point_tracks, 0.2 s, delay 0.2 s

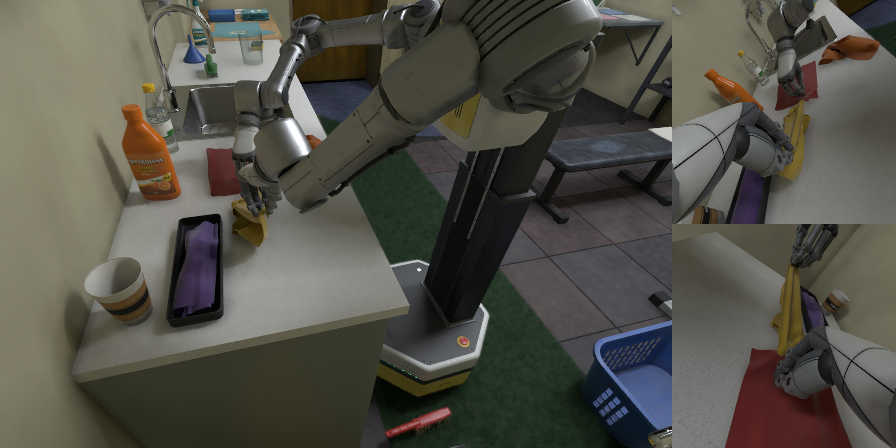R -239 -131 1008, -3 77 64, -10 63 -77, 0, tips 18 49 133, 25 57 135, 6 55 133, -11 52 132. L -146 -33 743, -4 73 68, 64 54 -55, 0, tips 18 -49 132, 25 -64 136, 6 -60 135, -12 -54 131. Base. Camera 1505, 3 -75 -66
0: (247.6, 140.2, 0.931)
1: (253.9, 176.4, 1.015)
2: (252.0, 180.0, 1.000)
3: (0.018, 0.049, 0.133)
4: (0.025, 0.057, 0.135)
5: (0.006, 0.055, 0.133)
6: (-0.011, 0.052, 0.132)
10: (261.1, 159.8, 0.662)
11: (269.4, 210.1, 0.738)
12: (264.5, 205.4, 0.749)
13: (0.018, -0.049, 0.132)
14: (0.025, -0.064, 0.136)
15: (0.006, -0.060, 0.135)
16: (-0.012, -0.054, 0.131)
base: (0.000, 0.000, 0.000)

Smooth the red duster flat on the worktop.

0: (248.4, 143.5, 0.940)
1: (254.7, 178.9, 1.025)
2: (252.8, 182.6, 1.010)
3: (0.019, 0.062, 0.128)
4: (0.023, 0.048, 0.131)
5: (0.006, 0.054, 0.133)
10: (260.2, 160.3, 0.657)
11: (268.8, 211.1, 0.732)
12: (263.8, 206.3, 0.743)
13: (0.019, -0.064, 0.126)
14: (0.022, -0.048, 0.131)
15: (0.006, -0.054, 0.132)
16: (-0.012, -0.055, 0.131)
